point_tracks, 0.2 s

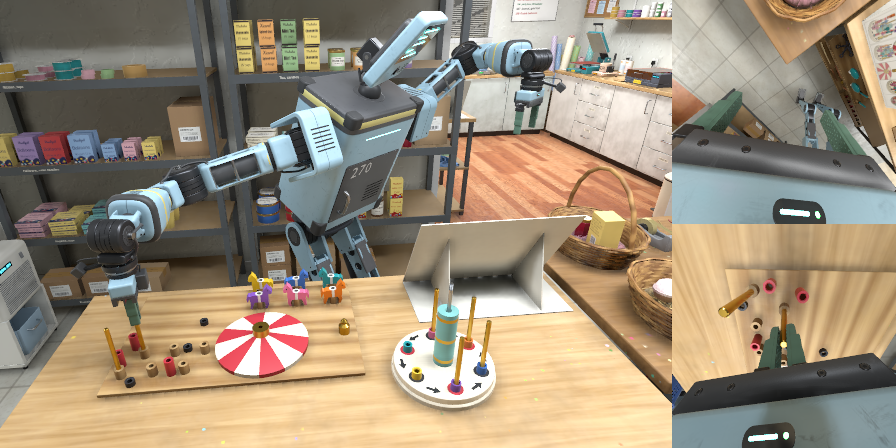R -453 210 969, 2 90 44, -33 -41 85, 9. L 630 -323 1433, 2 90 43, -69 33 -64, 110. Base. Camera 727, -2 -90 -44
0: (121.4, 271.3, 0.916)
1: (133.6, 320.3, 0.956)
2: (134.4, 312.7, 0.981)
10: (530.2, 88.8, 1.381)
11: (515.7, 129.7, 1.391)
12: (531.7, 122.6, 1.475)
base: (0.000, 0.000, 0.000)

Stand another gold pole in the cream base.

0: (121.1, 270.5, 0.915)
1: (133.5, 318.4, 0.959)
2: (134.1, 313.1, 0.976)
